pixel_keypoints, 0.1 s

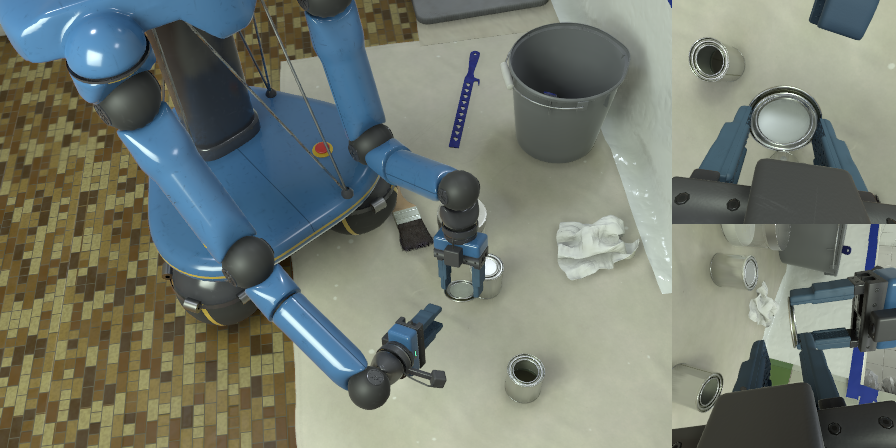R 190 184 1512, 59 -47 66, -12 -86 -50, 30. L 253 122 1557, 11 83 55, -86 -20 48, 58. Camera 1576, -11 -60 -80

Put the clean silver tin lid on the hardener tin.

R580677500608637502608607501 L619514495606583493636595496
